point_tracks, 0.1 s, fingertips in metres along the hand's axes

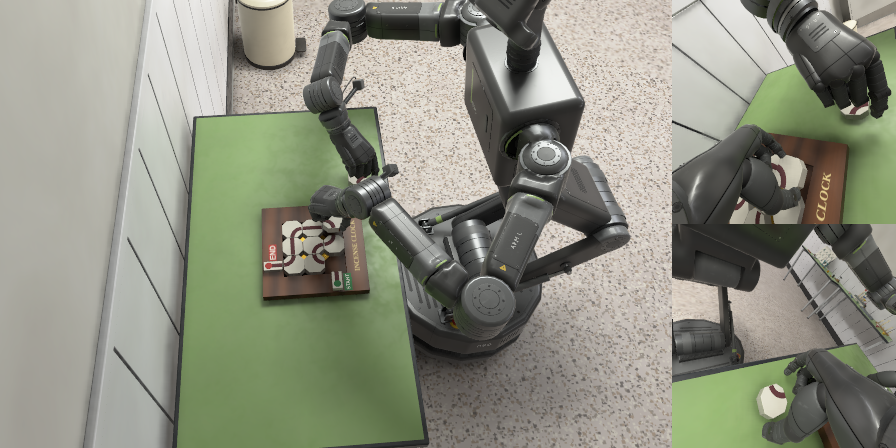R 57 -132 1498, 0 54 84, 73 57 -37, 50, tips 15 2 125, 15 91 126, 6 43 74, -10 40 66, -21 39 60. L -8 -13 1401, -1 54 84, 76 55 -35, 30, tips 14 -16 125, 15 -75 125, 7 -45 63, -10 -43 56, -22 -42 51. Camera 2027, 1 -54 -84
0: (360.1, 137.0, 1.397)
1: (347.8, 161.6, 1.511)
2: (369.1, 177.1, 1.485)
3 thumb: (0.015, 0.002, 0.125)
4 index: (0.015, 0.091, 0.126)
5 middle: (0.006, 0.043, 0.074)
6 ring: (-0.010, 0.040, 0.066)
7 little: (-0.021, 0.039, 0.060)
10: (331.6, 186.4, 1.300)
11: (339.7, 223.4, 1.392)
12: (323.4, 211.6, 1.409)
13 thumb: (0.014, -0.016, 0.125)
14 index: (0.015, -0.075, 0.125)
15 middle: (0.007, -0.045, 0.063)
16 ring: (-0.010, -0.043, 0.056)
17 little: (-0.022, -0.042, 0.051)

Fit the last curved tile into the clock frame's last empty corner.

0: (360.1, 137.0, 1.397)
1: (347.7, 161.7, 1.511)
2: (369.1, 177.1, 1.485)
3 thumb: (0.015, 0.002, 0.124)
10: (331.1, 186.9, 1.300)
11: (336.7, 222.0, 1.394)
12: (325.4, 213.9, 1.406)
13 thumb: (0.015, -0.028, 0.123)
14 index: (0.016, -0.062, 0.123)
15 middle: (0.007, -0.044, 0.063)
16 ring: (-0.011, -0.042, 0.056)
17 little: (-0.021, -0.041, 0.051)
